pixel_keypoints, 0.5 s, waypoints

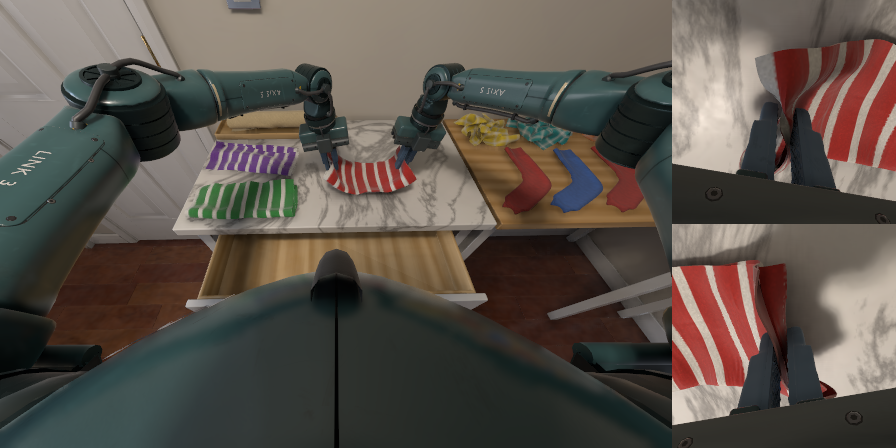R 179 -164 613, -16 56 81, 99 6 16, 8. L -11 -159 610, 17 55 82, 99 -13 -11, 12. Base. Head 0 54. Camera 1301, 0 -58 -81

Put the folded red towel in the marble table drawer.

R593341456565405461573406460 L486344455502406461492409460 B500500500
